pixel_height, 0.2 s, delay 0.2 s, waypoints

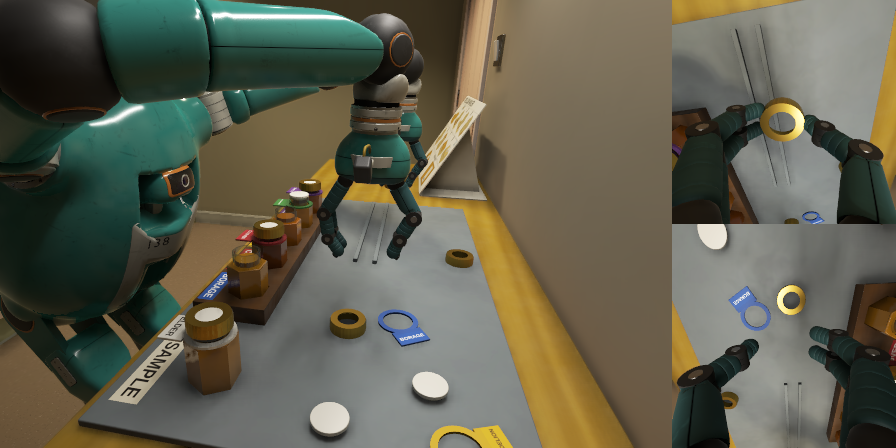R 44 213 483, -2 100 0, -98 -2 18, 54, tips 0 -36 145, 12 35 147, -12 35 146. L 140 224 872, 0 100 1, 93 0 -37, 39, tips 0 28 144, 12 -28 146, -12 -29 146. Base. Camera 330, 1 36 93, 100 -2 0

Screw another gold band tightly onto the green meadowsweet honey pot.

R388259106500477500501t500499500i500500500m500500500 L374174121500458500486t500471488i500523493m500525492 B500500500
